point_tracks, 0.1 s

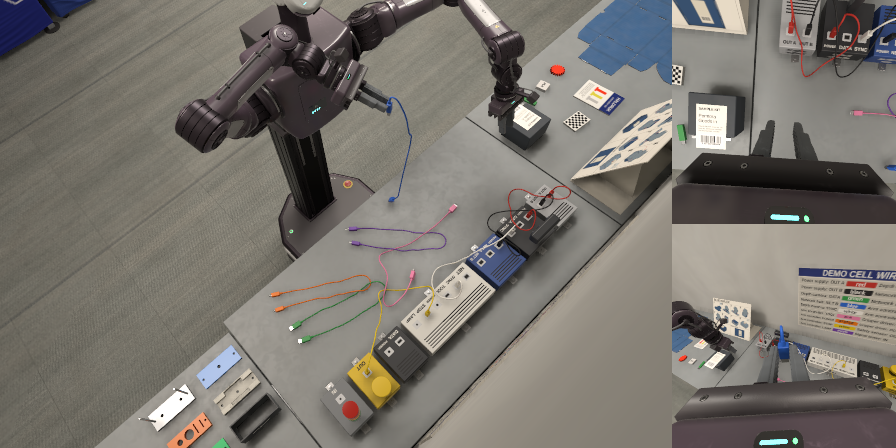R 118 -297 1149, 88 45 13, -37 84 -39, 15. L 543 -311 1484, 27 60 75, -74 63 -24, 26. Base. Camera 1438, -10 -46 -88
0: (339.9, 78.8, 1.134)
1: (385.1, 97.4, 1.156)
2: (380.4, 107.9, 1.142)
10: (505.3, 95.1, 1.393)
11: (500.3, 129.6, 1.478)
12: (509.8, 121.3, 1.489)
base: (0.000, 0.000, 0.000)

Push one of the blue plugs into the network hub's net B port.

0: (348.0, 95.0, 1.175)
1: (390.2, 116.0, 1.193)
2: (387.4, 121.8, 1.185)
